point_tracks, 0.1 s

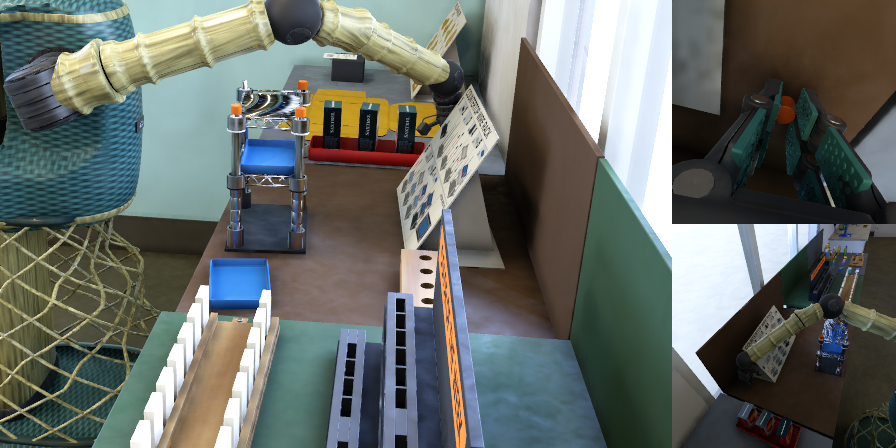R 295 -128 2253, 18 91 37, 3 -38 93, 16. Base. Camera 753, 5 -93 -38
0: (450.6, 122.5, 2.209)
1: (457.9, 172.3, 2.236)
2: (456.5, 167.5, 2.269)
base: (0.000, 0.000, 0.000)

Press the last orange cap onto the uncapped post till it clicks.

0: (441.8, 112.8, 2.204)
1: (448.9, 161.7, 2.238)
2: (448.2, 159.1, 2.257)
